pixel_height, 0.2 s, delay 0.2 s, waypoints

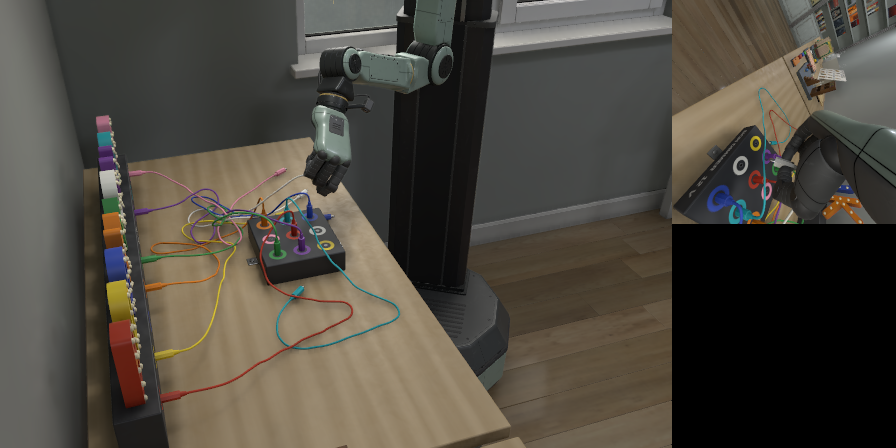R -49 684 1219, -46 89 -6, 27 7 -96, 0, tips 21 42 128, 25 68 130, 8 54 75, -14 52 67. Base. Camera 840, 0 53 85, 100 1 0

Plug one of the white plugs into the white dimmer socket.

R320184166495521527501t504518491i504483490m500500500r500500500 B499500500
